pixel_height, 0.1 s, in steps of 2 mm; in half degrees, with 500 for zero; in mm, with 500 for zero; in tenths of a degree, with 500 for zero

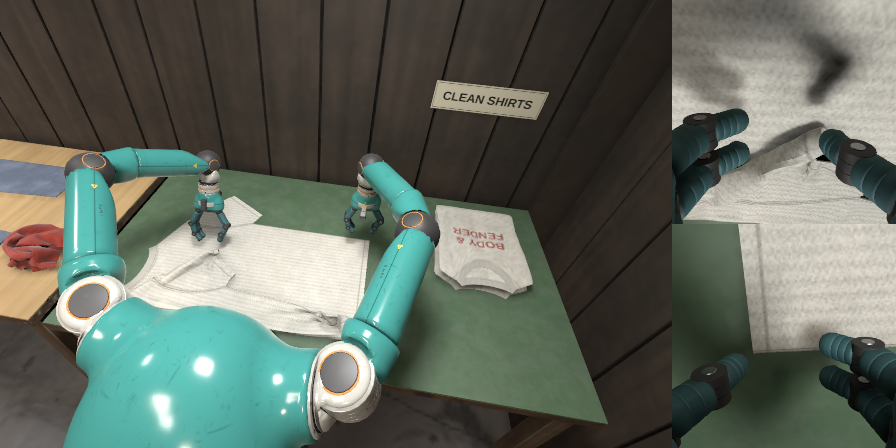R 123 773 796, -1 100 -1, -99 -1 15, 44, tips 0 -31 145, 12 30 147, -12 30 147. L -357 803 765, -6 93 -37, 99 0 -15, 44, tips 0 31 145, 12 -30 147, -12 -30 146. Base. Camera 1652, 3 69 72, 100 -5 0

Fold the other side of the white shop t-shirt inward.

R361227440500500500499t500500500i500500500m500500500 L212228430503500500501t500500500i500500500m500500500 B500500500
